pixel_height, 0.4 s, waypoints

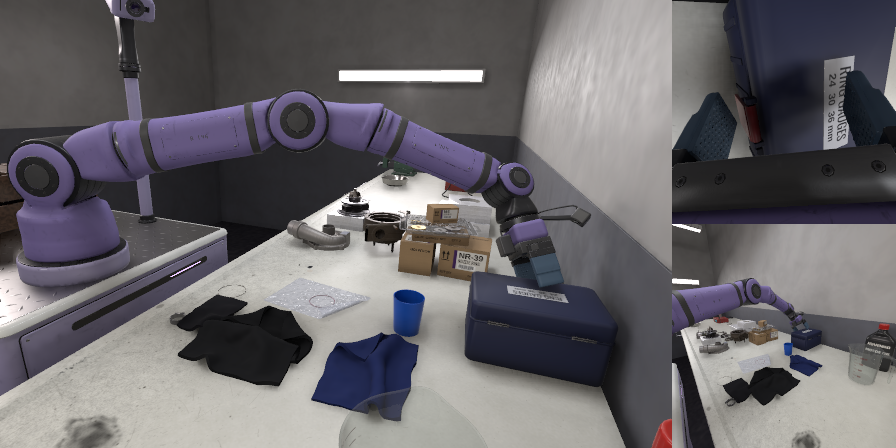R 377 290 632, 22 82 -53, -20 -50 -84, 94. Camera 402, 1 29 96, 100 -3 0

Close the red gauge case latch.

R534241182505501502500
